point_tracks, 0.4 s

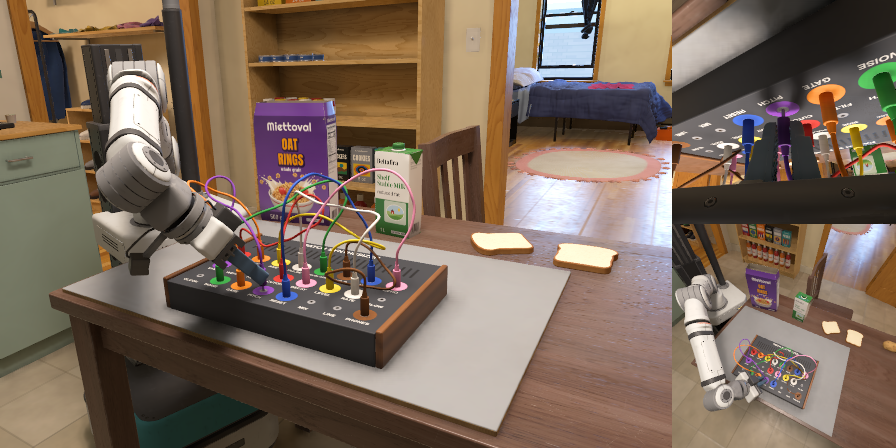R -118 72 783, 59 58 55, -52 -24 82, 10. Base. Camera 392, -3 -95 -30
0: (195.0, 224.8, 0.716)
1: (259.2, 275.3, 0.770)
2: (251.0, 268.7, 0.795)
base: (0.000, 0.000, 0.000)

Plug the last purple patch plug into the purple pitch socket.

0: (195.7, 232.4, 0.720)
1: (257.9, 281.0, 0.779)
2: (252.5, 276.6, 0.795)
